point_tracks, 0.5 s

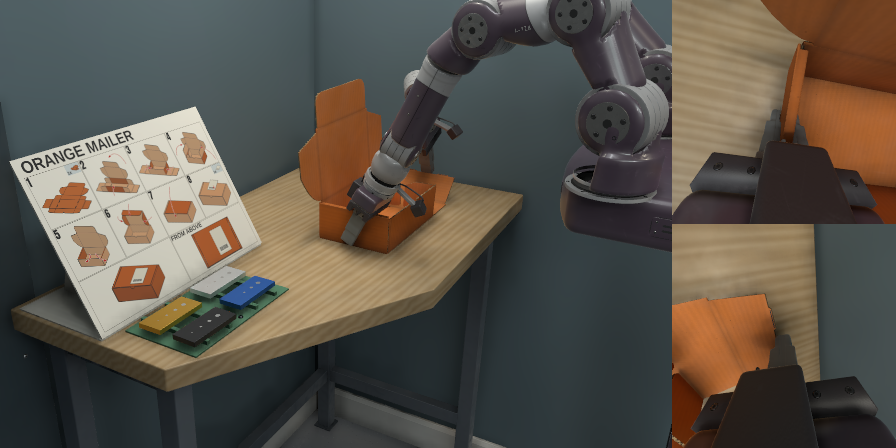R 222 -138 1686, 17 73 66, 46 -66 60, 0. L 32 23 1399, -39 74 55, 50 -33 80, 13. Base. Camera 582, 1 -92 -39
0: (422.0, 125.7, 1.607)
1: (424.9, 168.7, 1.680)
2: (428.0, 163.7, 1.692)
10: (376.2, 188.7, 1.334)
11: (354.8, 231.5, 1.413)
12: (346.9, 237.2, 1.386)
base: (0.000, 0.000, 0.000)

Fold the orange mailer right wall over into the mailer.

0: (420.0, 124.2, 1.586)
1: (423.5, 166.8, 1.663)
2: (426.8, 161.5, 1.674)
10: (376.4, 191.7, 1.337)
11: (353.4, 234.6, 1.413)
12: (347.7, 238.7, 1.394)
